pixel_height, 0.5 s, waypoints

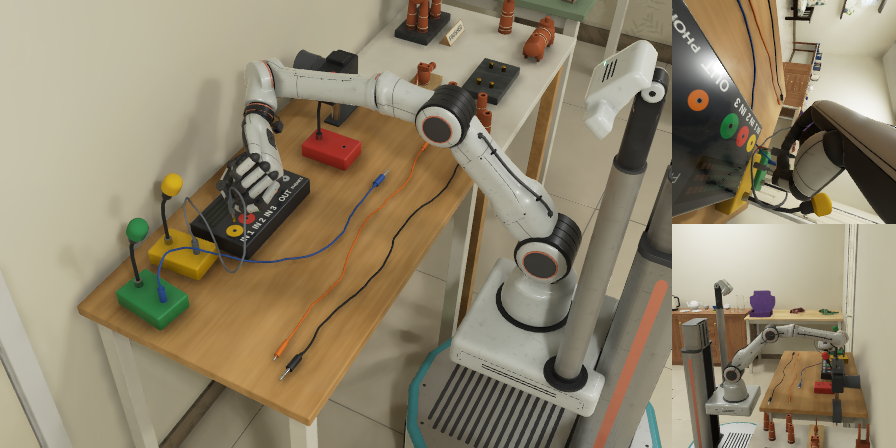R -227 1151 1278, -65 54 -54, 64 0 -77, 0, tips 25 52 154, 26 81 156, 9 64 89, -15 61 79, -31 60 72. Base. Camera 1266, 0 69 73, 100 0 0

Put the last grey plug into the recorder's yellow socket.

R229208107497500500500t501505498i501495498m500500500r500500500l501499501 B500500500
